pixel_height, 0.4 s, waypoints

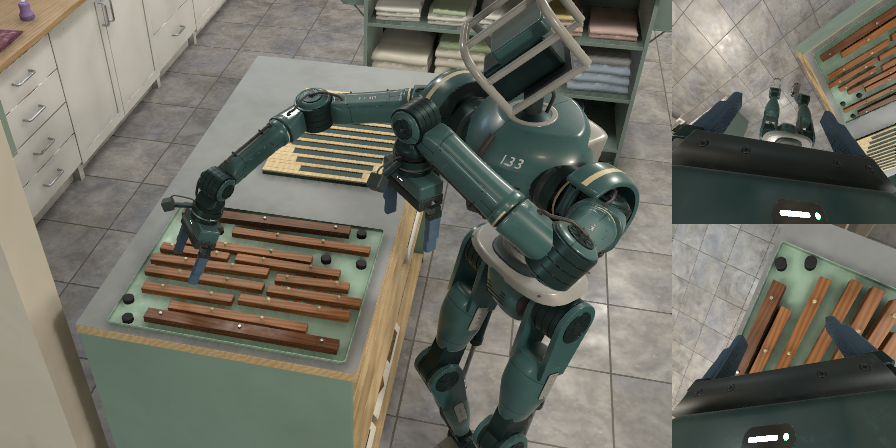R -353 1171 1307, -40 89 -23, -42 4 91, 110. L 115 850 1043, 0 100 0, -50 0 87, 110. Base. Camera 1297, -1 63 78, 100 1 0

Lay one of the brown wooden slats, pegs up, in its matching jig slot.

R197264115505550475500 L409224446
